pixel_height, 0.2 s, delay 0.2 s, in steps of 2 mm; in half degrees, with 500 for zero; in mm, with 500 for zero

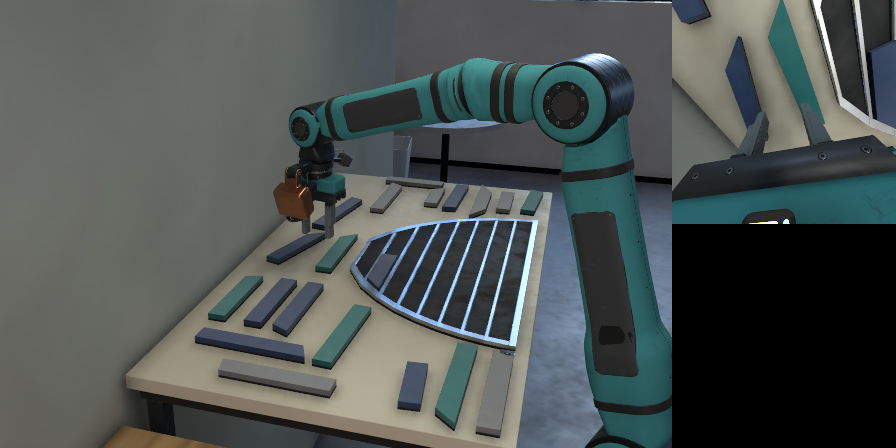R -41 586 1436, 1 100 0, 87 -1 -50, 46. Camera 1449, 0 37 93, 100 1 0

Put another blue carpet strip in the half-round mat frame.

R295234419500509501500
